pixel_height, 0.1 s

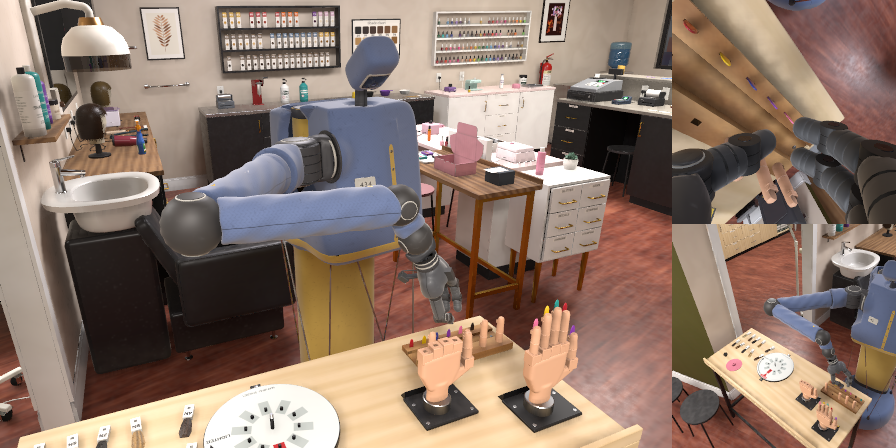R 274 667 1084, 40 88 25, 31 -39 87, 14, tips 0 -19 177, 15 17 178, -15 17 178. Base. Camera 767, -1 36 93, 100 2 0

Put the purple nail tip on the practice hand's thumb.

R449321061503502501499t500500500i500500500m500500500 B500500500
